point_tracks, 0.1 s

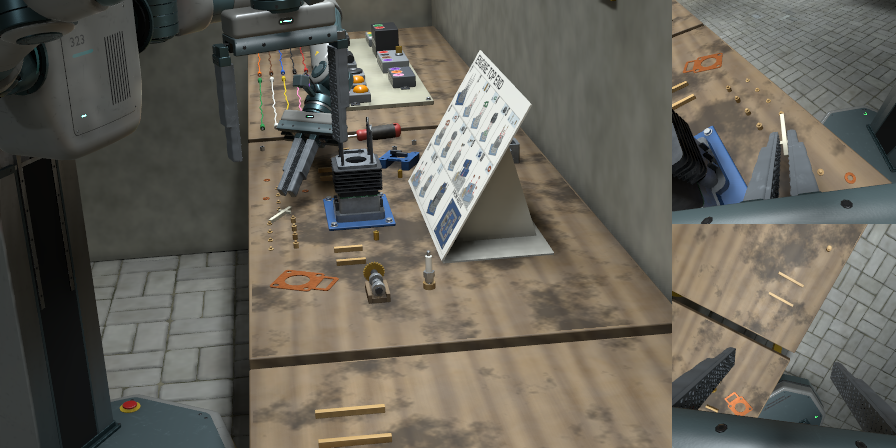R -59 -103 1345, 6 93 36, -91 20 -36, 128. L -92 -68 2105, -32 86 -39, -88 -12 45, 11. Base. Camera 734, -6 -93 -36
0: (279.8, 43.4, 1.301)
1: (341.8, 129.8, 1.372)
2: (230.3, 150.1, 1.319)
10: (308.0, 136.0, 2.152)
11: (280.5, 186.8, 2.112)
12: (294.3, 188.6, 2.098)
base: (0.000, 0.000, 0.000)

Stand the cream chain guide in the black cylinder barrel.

0: (279.9, 43.5, 1.301)
1: (341.9, 129.8, 1.372)
2: (230.4, 150.2, 1.319)
10: (308.8, 139.3, 2.155)
11: (281.3, 190.1, 2.115)
12: (295.1, 191.9, 2.101)
